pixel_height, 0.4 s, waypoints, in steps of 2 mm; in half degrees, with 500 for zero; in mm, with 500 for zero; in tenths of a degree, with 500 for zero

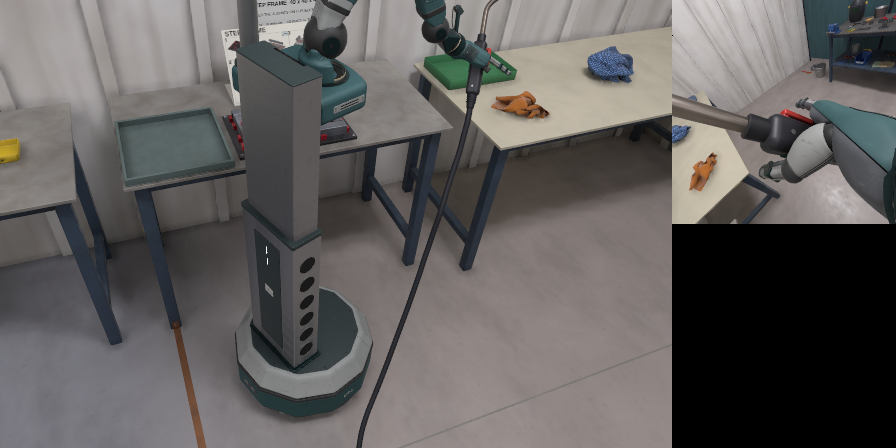R 473 732 1537, 36 58 73, 79 22 -57, 65, tips 19 12 125, 26 141 99, 5 42 99. Base. Camera 2044, 3 68 73, 100 -5 0

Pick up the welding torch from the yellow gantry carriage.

R465058647481474504496t500501500m500496496 B500500500
